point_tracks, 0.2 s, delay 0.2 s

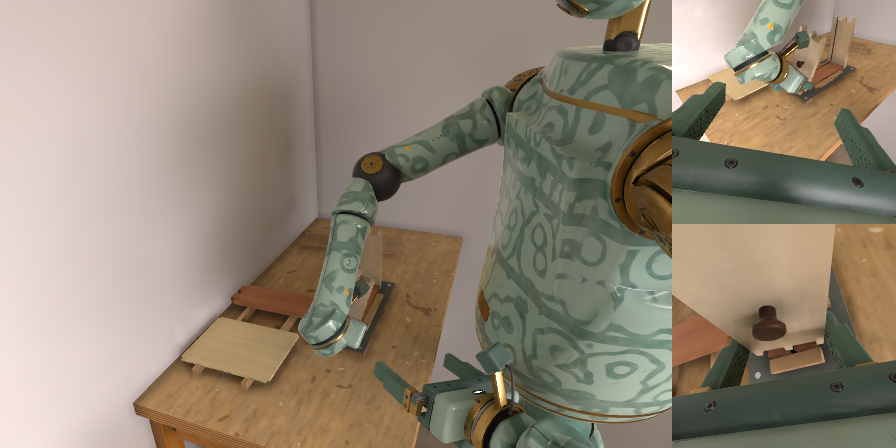R 13 206 926, 14 17 98, 91 38 -19, 70. L 114 197 603, -45 -19 87, 88 6 47, 110. Base. Camera 1477, -2 -91 -42
0: (333.2, 324.0, 0.809)
1: (322.2, 311.8, 0.935)
2: (360.9, 329.6, 0.917)
10: (483.1, 417.1, 0.499)
11: (453.5, 362.1, 0.634)
12: (378.4, 371.5, 0.573)
base: (0.000, 0.000, 0.000)

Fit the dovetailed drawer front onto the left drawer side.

0: (326.0, 322.9, 0.814)
1: (321.8, 315.7, 0.939)
2: (357.1, 327.4, 0.919)
